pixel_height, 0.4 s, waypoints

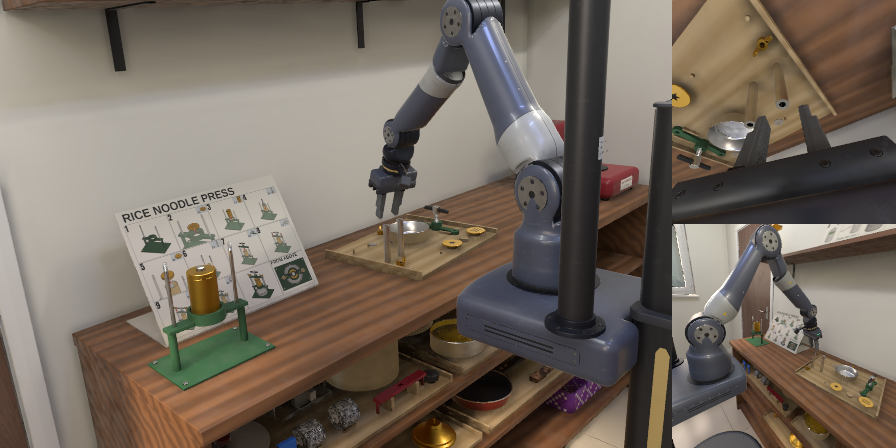R 102 442 1534, -16 94 30, -88 0 -47, 36. Base. Camera 597, -2 29 96, 100 7 0

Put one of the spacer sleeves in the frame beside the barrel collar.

R385232095 B500500500
